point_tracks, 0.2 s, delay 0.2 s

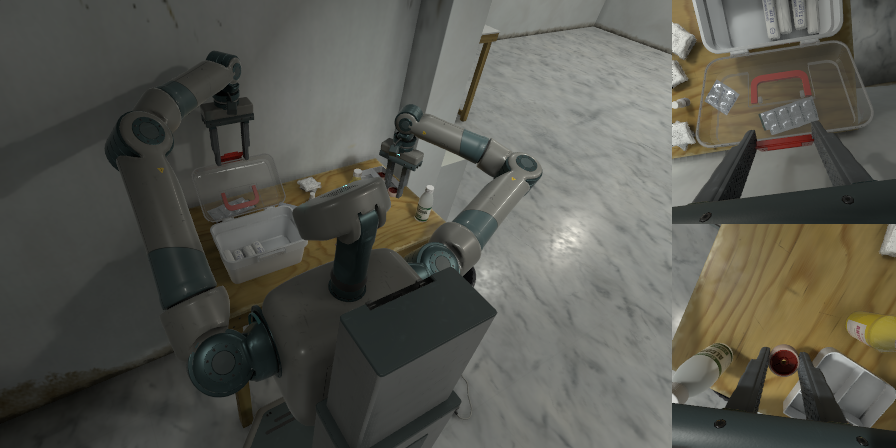R 190 -110 1373, -9 75 66, -79 -46 42, 37. L -297 -190 1186, -8 74 67, -87 28 -41, 70. Base. Camera 903, 9 -74 -67
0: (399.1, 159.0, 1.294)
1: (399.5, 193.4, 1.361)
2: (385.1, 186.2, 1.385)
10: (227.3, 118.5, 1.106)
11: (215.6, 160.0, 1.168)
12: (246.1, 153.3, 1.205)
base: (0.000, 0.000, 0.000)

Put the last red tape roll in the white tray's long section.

0: (398.8, 146.3, 1.367)
1: (397.0, 179.8, 1.433)
2: (387.7, 172.2, 1.462)
10: (227.3, 118.4, 1.106)
11: (215.8, 159.9, 1.167)
12: (246.1, 153.3, 1.204)
